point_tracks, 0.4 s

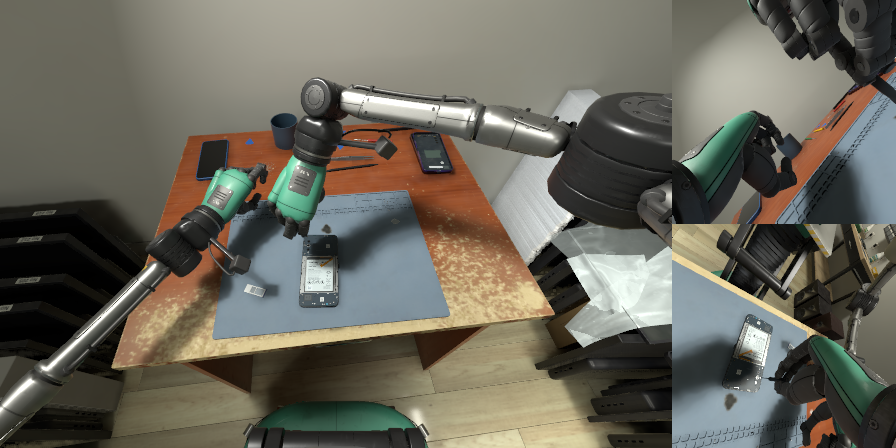R -61 3 518, -15 44 89, -32 83 -46, 1, tips 13 35 124, 21 50 123, 4 52 123, -9 33 67, -19 34 62. L -160 -79 603, 24 -21 95, -37 88 29, 11, tips 17 -29 106, 18 -65 108, 7 -44 74, -10 -40 66, -21 -39 60. Base. Head 0 44. Camera 1258, 0 -60 -80
0: (305.9, 189.4, 0.411)
1: (304.0, 219.9, 0.522)
2: (299.8, 229.1, 0.513)
3: (0.013, 0.035, 0.124)
4: (0.021, 0.050, 0.123)
5: (0.004, 0.052, 0.123)
6: (-0.009, 0.033, 0.067)
7: (-0.019, 0.034, 0.062)
10: (227.1, 192.0, 0.489)
11: (258.9, 192.9, 0.607)
12: (263.0, 179.9, 0.599)
13: (0.017, -0.029, 0.106)
14: (0.018, -0.065, 0.108)
15: (0.007, -0.044, 0.074)
16: (-0.010, -0.040, 0.066)
17: (-0.021, -0.039, 0.060)
base: (0.000, 0.000, 0.000)
head: (0.003, 0.766)

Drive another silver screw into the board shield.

0: (306.0, 190.0, 0.412)
1: (304.0, 220.5, 0.524)
2: (300.0, 229.4, 0.514)
3: (0.012, 0.038, 0.124)
4: (0.021, 0.049, 0.123)
5: (0.004, 0.050, 0.122)
6: (-0.009, 0.032, 0.068)
7: (-0.019, 0.033, 0.063)
10: (227.1, 192.0, 0.489)
11: (258.8, 193.1, 0.607)
12: (263.1, 179.8, 0.598)
13: (0.017, -0.028, 0.106)
head: (0.004, 0.766)
